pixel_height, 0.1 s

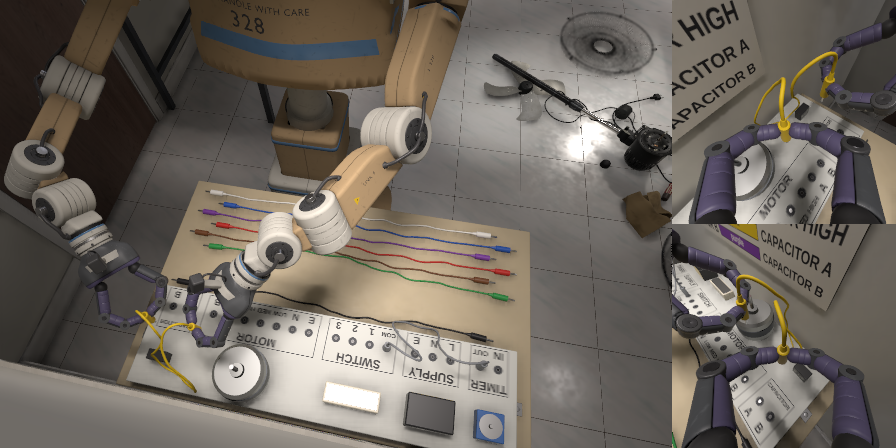R -351 703 179, 47 56 -68, -82 -1 -58, 7, tips 0 -13 130, 0 11 130. L -272 701 160, -70 56 -44, -51 4 86, 7, tips 0 13 130, 0 -11 130. Base. Camera 890, -3 89 45, 100 4 0

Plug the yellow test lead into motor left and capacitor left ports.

R164310141499501500493t500515489i500477483 L205319142499500500493t500485489i500523484 B500500500
